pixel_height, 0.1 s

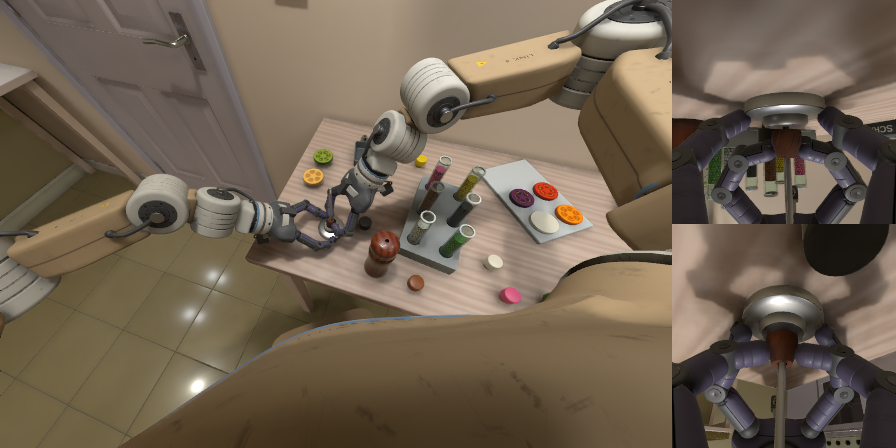R -11 442 264, -46 87 -15, 30 0 -95, 16, tips 0 -17 131, 0 15 130. L -22 454 261, 75 62 24, -29 -1 96, 50, tips 0 34 146, 0 -33 147. Base. Head -18 59. Camera 471, 0 86 51, 100 0 0

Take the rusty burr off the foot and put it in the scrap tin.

R330220035500500500485t500520485i500472478 L325227013500500501498t500500500i500503500 B500500500 E500499
